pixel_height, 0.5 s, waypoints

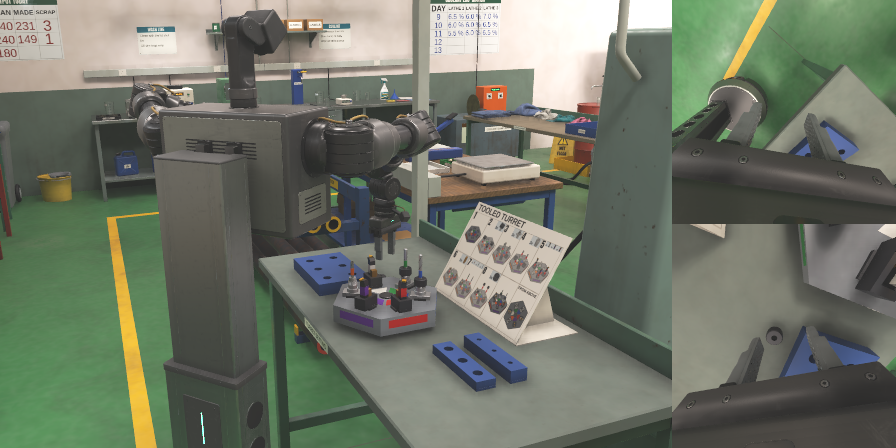R 137 640 1926, 0 100 -1, -60 -1 -80, 58. L -358 519 2069, 0 100 0, 71 0 71, 58. Base. Camera 751, -1 27 96, 100 2 0

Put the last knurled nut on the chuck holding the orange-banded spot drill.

R379265054500460500500 L229207232500501500500 B500500500
